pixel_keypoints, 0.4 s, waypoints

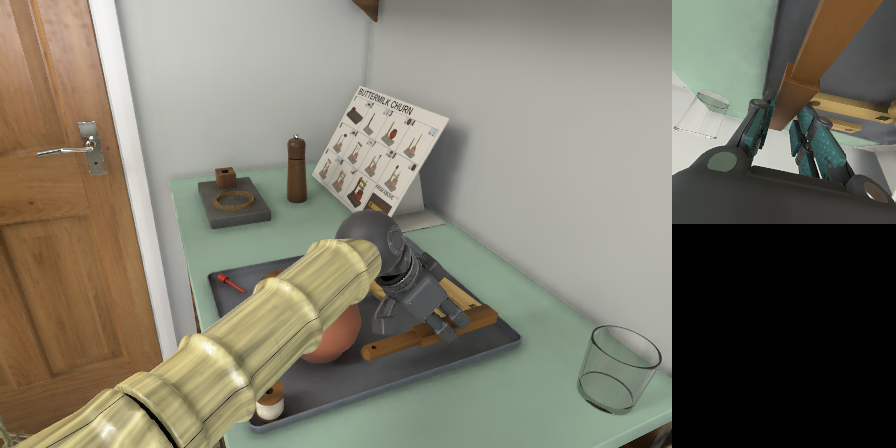R 175 151 686, 58 55 61, -42 -43 79, 28. Base. Camera 521, 3 -89 -46

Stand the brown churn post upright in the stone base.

R585502523620568537616555504 B500500500
